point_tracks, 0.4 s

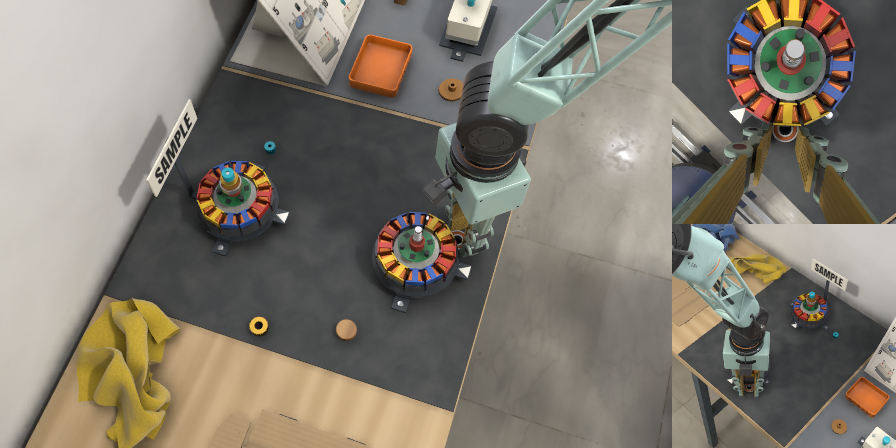R 205 14 1220, 5 45 89, -35 -83 43, 34. Camera 1131, -5 -45 -89
0: (472.9, 195.9, 1.113)
1: (471.4, 246.4, 1.209)
2: (457.1, 218.1, 1.232)

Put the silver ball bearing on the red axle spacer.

0: (480.1, 191.5, 1.114)
1: (476.7, 239.6, 1.212)
2: (465.0, 216.8, 1.231)
